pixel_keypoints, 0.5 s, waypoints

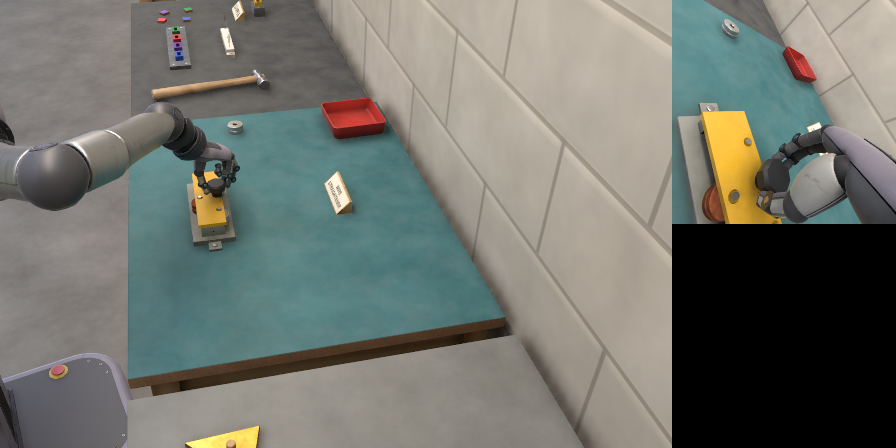R -233 -78 1360, -1 80 60, 76 -39 52, 31, tips 11 15 104, 19 59 106, 5 59 105, -8 36 47. Base. Camera 830, 1 -80 -60

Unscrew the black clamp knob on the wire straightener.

R374359501366444503395434498t500496500i500504500m500504500r500500500 B500500500
